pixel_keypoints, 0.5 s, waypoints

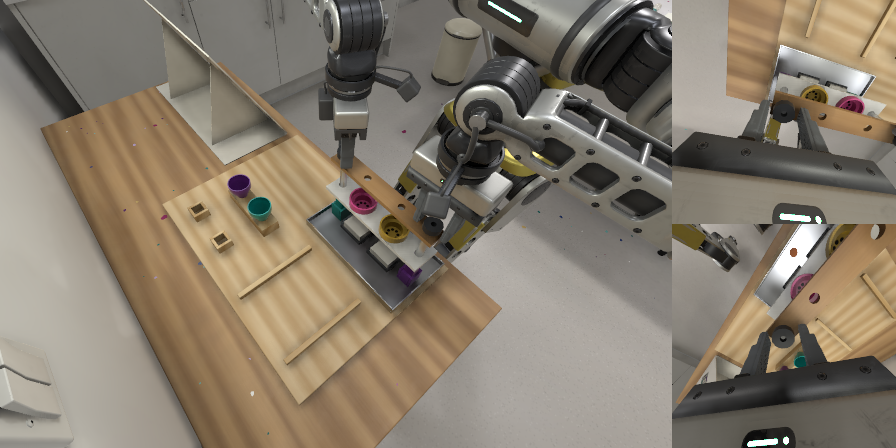R 17 -127 563, -2 56 83, 5 83 -56, 40. L 146 -1 478, -3 56 83, -68 -62 39, 40. Base. Camera 1398, 3 -56 -83

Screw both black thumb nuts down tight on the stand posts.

R512297501492383481525398519 L625413502578504466614492538 B500500499
